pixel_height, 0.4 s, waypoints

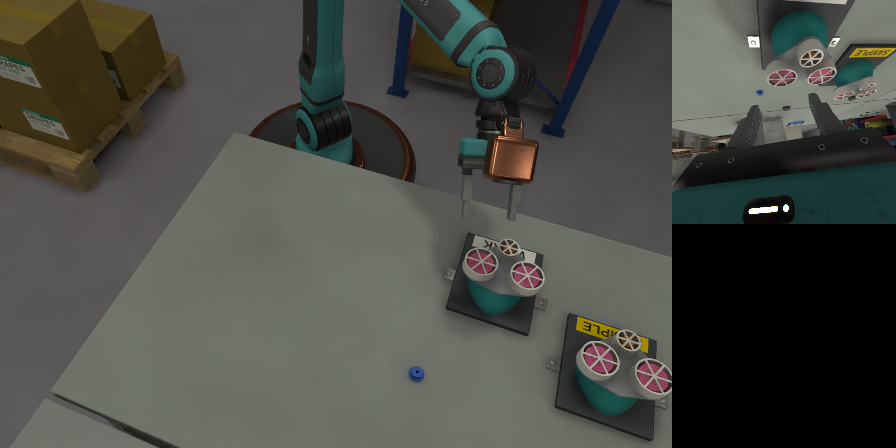R 261 721 560, -4 75 -66, 100 0 -6, 66. Camera 884, 0 80 59, 100 0 0

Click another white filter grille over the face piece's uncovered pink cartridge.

done
